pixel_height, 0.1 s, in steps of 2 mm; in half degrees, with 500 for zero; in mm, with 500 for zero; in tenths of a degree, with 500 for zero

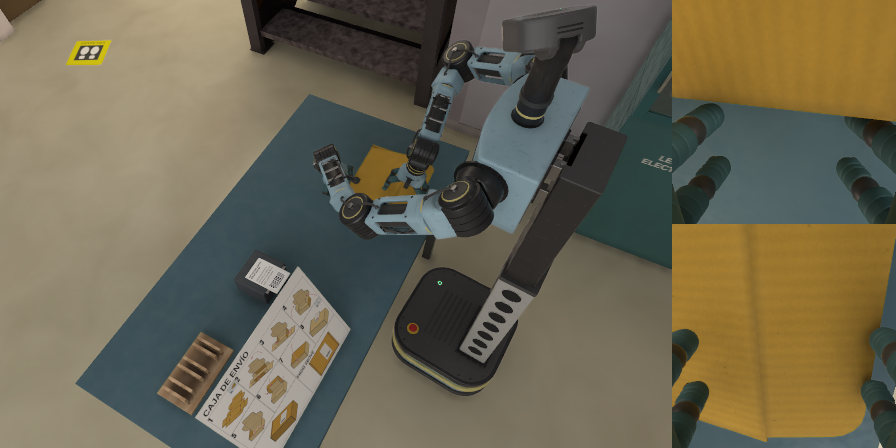R 172 1220 903, -17 98 10, 87 20 -45, 100, tips 18 -58 131, 19 58 131, -19 58 131, -19 -58 131. L -33 1277 979, 15 95 27, -45 31 -84, 70, tips 18 43 131, 19 -43 131, -19 -43 131, -19 42 131. Base. Camera 2121, -3 84 54, 100 4 0

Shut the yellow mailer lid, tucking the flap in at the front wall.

R404191451499498499501t500499500i500500500m500501500r500500500 L339184422501499500501t500500500i500500500m500500500r500500500 B500500500
